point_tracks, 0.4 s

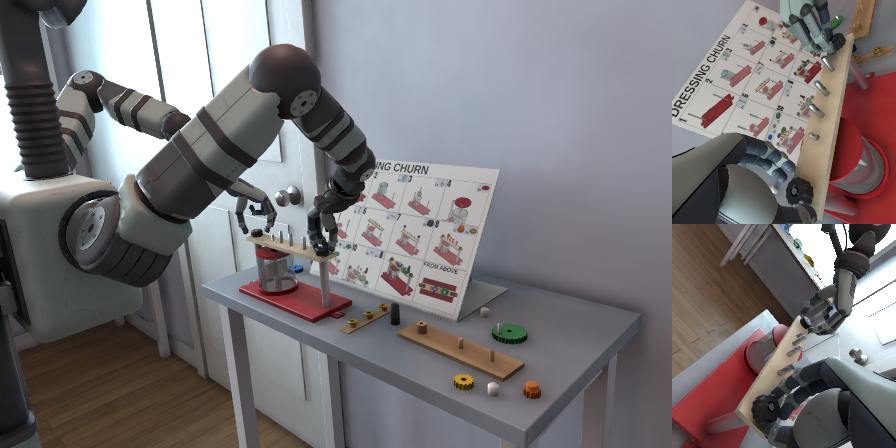R -22 44 1053, 8 95 30, -62 -19 76, 13, tips 6 27 103, 19 59 107, 4 47 101, -9 36 47. L -180 9 1203, 6 96 27, -98 11 -15, 35, tips 13 -16 105, 20 -63 106, 5 -63 105, -8 -34 55. Base. Camera 469, -7 -96 -27
0: (318.5, 186.6, 1.017)
1: (329.1, 247.4, 1.041)
2: (318.8, 243.7, 1.066)
3: (0.006, 0.027, 0.103)
4: (0.019, 0.059, 0.107)
5: (0.004, 0.047, 0.101)
6: (-0.009, 0.036, 0.047)
10: (249.6, 174.5, 1.171)
11: (243.1, 228.2, 1.199)
12: (267.4, 225.6, 1.207)
13: (0.013, -0.016, 0.105)
14: (0.020, -0.063, 0.106)
15: (0.005, -0.063, 0.105)
16: (-0.008, -0.034, 0.055)
base: (0.000, 0.000, 0.000)

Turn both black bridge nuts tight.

0: (316.0, 187.2, 1.015)
1: (330.6, 249.7, 1.028)
2: (312.2, 243.2, 1.073)
3: (0.012, 0.015, 0.104)
4: (0.020, 0.064, 0.105)
5: (0.006, 0.070, 0.105)
6: (-0.008, 0.034, 0.054)
10: (248.8, 174.2, 1.170)
11: (242.5, 228.1, 1.198)
12: (266.7, 225.4, 1.206)
15: (0.005, -0.062, 0.105)
